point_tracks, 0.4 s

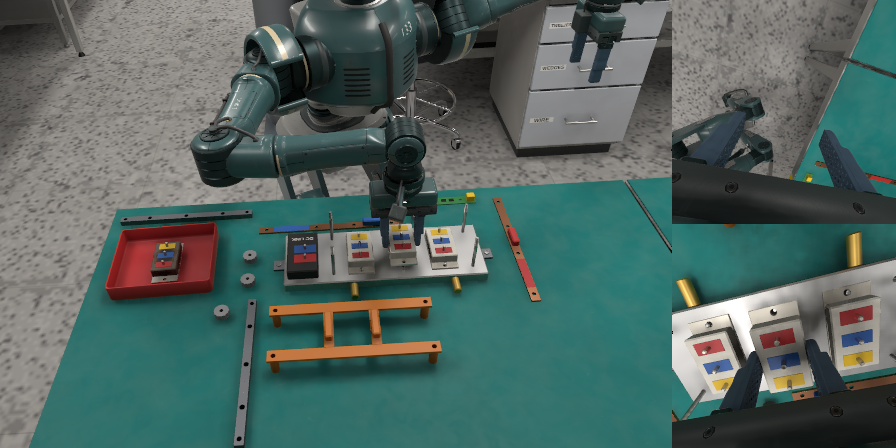R 118 26 1049, 5 74 67, -100 6 0, 46. L 508 -322 1184, 2 75 66, 11 65 -75, 80. Base. Camera 780, -4 -74 -67
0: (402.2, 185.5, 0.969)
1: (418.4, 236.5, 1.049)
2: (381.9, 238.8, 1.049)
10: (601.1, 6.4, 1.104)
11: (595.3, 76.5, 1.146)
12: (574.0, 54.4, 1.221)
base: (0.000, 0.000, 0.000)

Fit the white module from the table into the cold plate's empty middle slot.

0: (401.6, 187.3, 0.972)
1: (414.9, 238.3, 1.052)
2: (384.1, 240.1, 1.052)
10: (601.0, 6.3, 1.105)
11: (595.2, 76.4, 1.146)
12: (573.9, 54.3, 1.221)
